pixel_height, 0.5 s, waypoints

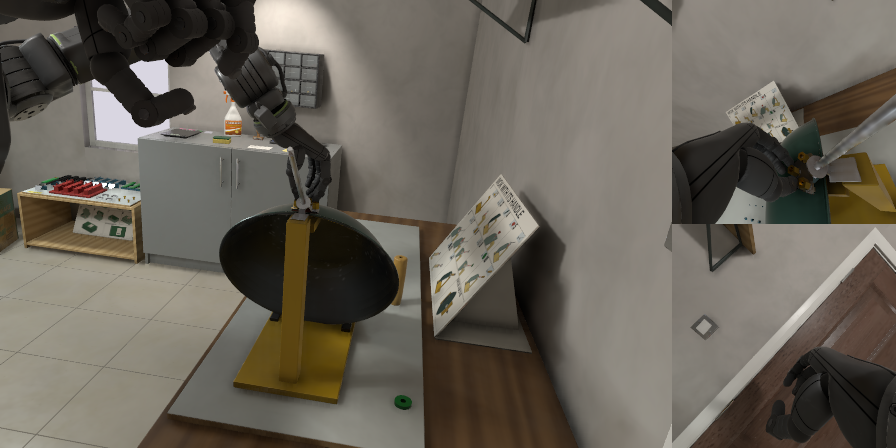R -61 29 265, 63 77 -10, 76 -64 -11, 11, tips 14 23 91, 14 56 92, 5 36 62, -8 34 55, -17 33 50. L -28 223 759, 0 100 0, -92 0 -39, 12, tips 12 -27 105, 18 -52 106, 4 -51 105, -11 -52 102, -23 -54 92. Base. Camera 538, 3 33 94, 100 -8 0

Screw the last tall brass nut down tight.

R212097509500500500501t500500500i501499500m500500500r500500500l500500499 L306196314500518500488t501491498i499510499m500506499r500512500l501513500 B500500500
